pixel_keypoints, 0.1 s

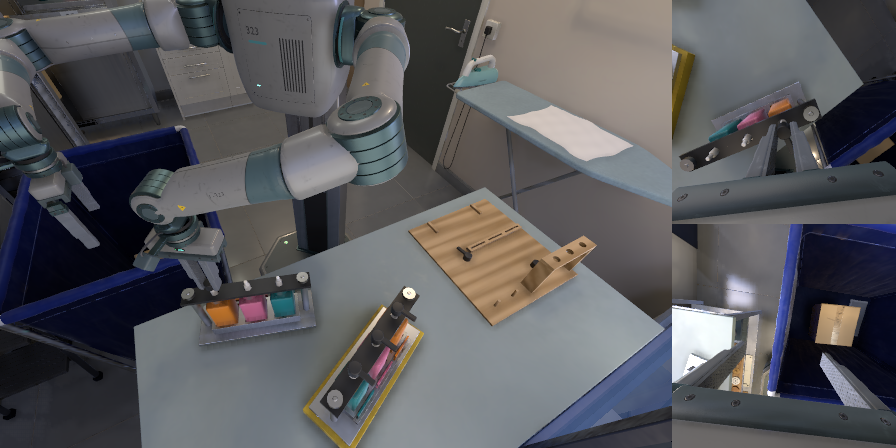R -604 -2 748, -1 67 74, -46 -66 59, 128. L -283 132 676, -1 68 74, -100 -7 5, 22. Base. Camera 789, 1 -67 -74

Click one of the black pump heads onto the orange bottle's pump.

R225442500256528500257470500 L357537506367585505382587506 B500500500
